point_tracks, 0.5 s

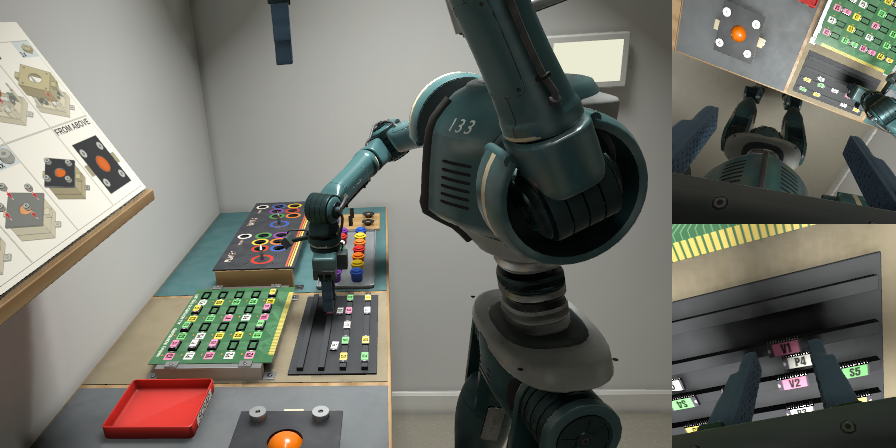R -14 164 1249, 6 94 34, 8 -34 94, 43. L -71 -236 794, 7 94 34, -7 -34 94, 110. Base. Camera 1482, -7 -94 -34
0: (324.6, 247.6, 1.208)
1: (327.1, 305.9, 1.219)
2: (329.6, 292.5, 1.278)
10: (274.7, -44.3, 0.753)
11: (283.9, 48.9, 0.855)
12: (282.9, 54.3, 0.733)
base: (0.000, 0.000, 0.000)

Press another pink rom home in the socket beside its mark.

0: (325.2, 254.7, 1.215)
1: (327.8, 312.7, 1.226)
2: (330.1, 299.0, 1.284)
10: (274.6, -44.2, 0.754)
11: (283.8, 49.0, 0.856)
12: (282.8, 54.4, 0.733)
